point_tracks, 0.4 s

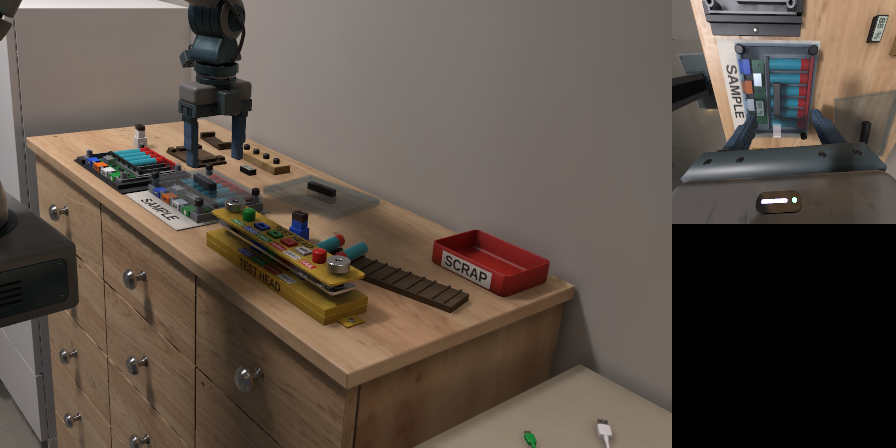R -198 -112 1220, -7 93 36, 71 -21 67, 79. Base. Camera 1336, 7 -93 -36
0: (215.2, 81.6, 1.176)
1: (189.0, 159.2, 1.187)
2: (238.3, 150.3, 1.253)
base: (0.000, 0.000, 0.000)

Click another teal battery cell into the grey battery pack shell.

0: (262.4, 96.5, 1.106)
1: (235.4, 179.3, 1.114)
2: (282.7, 167.9, 1.184)
